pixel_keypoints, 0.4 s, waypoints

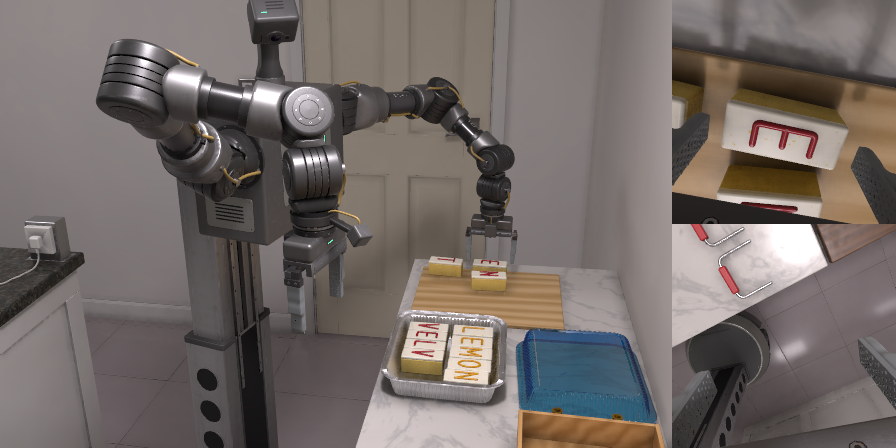R -27 122 1132, 3 94 35, -45 33 -83, 110. L 439 94 2149, 3 94 35, 96 7 -27, 110. Base. Camera 932, -3 -94 -35

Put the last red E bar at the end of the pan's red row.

R478508500 L654500504 B500500500
